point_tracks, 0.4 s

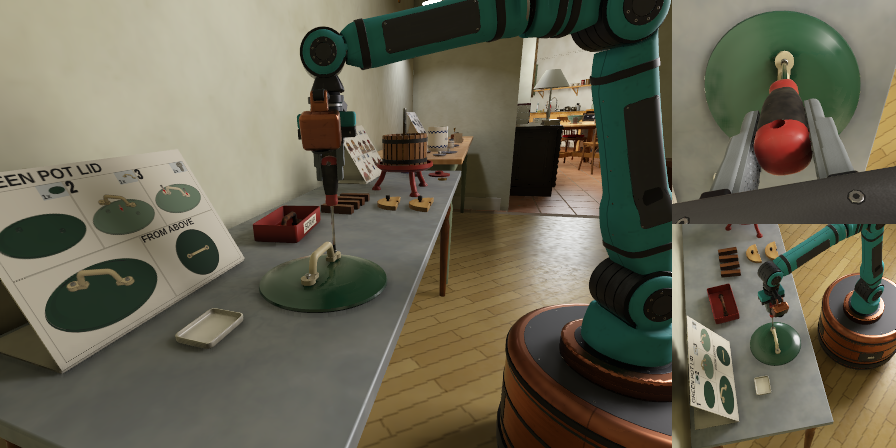R -12 -102 737, 5 96 29, 99 -2 -12, 31. Camera 319, -5 -96 -28
0: (325.7, 112.1, 0.703)
1: (316.8, 173.8, 0.740)
2: (341.5, 172.9, 0.734)

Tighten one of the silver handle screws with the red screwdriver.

0: (326.0, 114.1, 0.705)
1: (324.7, 174.1, 0.757)
2: (334.4, 176.3, 0.722)
